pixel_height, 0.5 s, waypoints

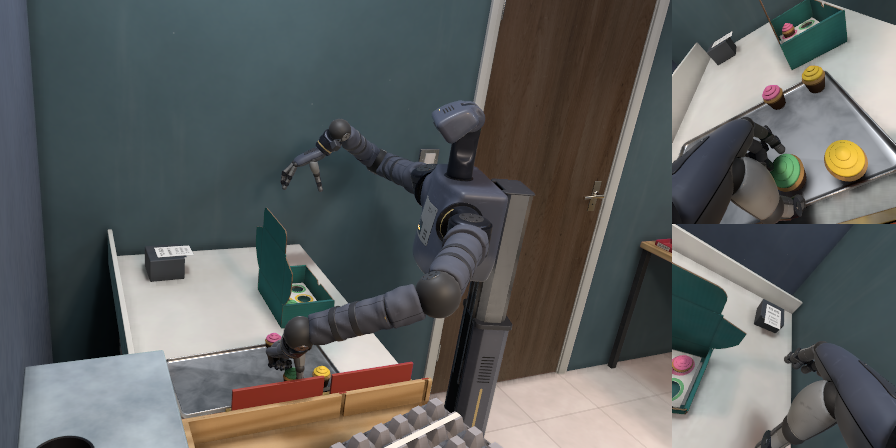R -47 616 1924, 0 100 0, -100 0 -8, 96, tips 15 -12 123, 21 106 124, 4 106 125, -13 107 122, -28 104 102. L -14 892 1276, 15 98 9, 50 0 -87, 37, tips 15 -11 124, 15 -83 125, 6 -43 74, -10 -40 66, -21 -39 60. Base. Camera 932, 4 36 93, 99 -10 0

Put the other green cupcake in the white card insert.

R302186316 L292374041500500500488t500491501i500511501m500500501r499500500l500501500 B500500500
